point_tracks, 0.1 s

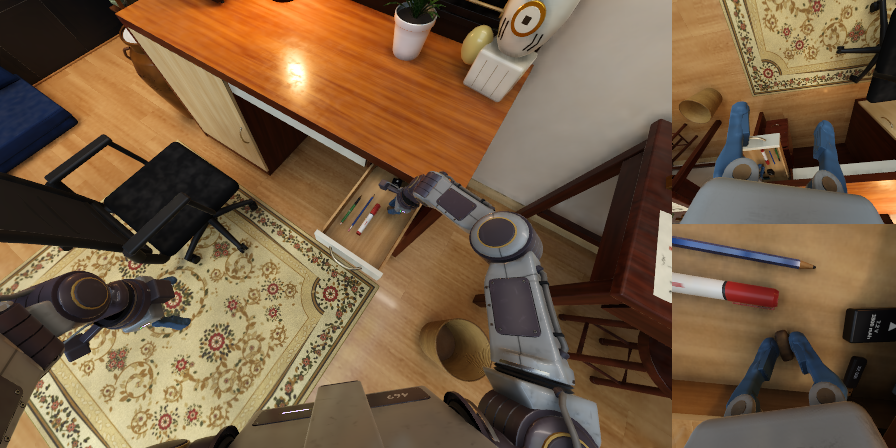R 198 -58 781, -22 22 95, 20 -94 26, 13. L -308 149 427, 4 32 95, -50 -81 29, 72. Base. Camera 975, 0 -36 -93
0: (410.4, 194.9, 0.666)
1: (391.2, 210.8, 0.776)
2: (392.4, 202.1, 0.785)
10: (111.3, 302.4, 0.313)
11: (166.7, 279.8, 0.440)
12: (180.8, 324.1, 0.413)
base: (0.000, 0.000, 0.000)

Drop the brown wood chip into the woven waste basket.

0: (418.5, 189.8, 0.618)
1: (397.0, 205.7, 0.730)
2: (397.8, 200.1, 0.735)
10: (111.5, 302.4, 0.313)
11: (166.8, 279.8, 0.440)
12: (181.0, 324.0, 0.413)
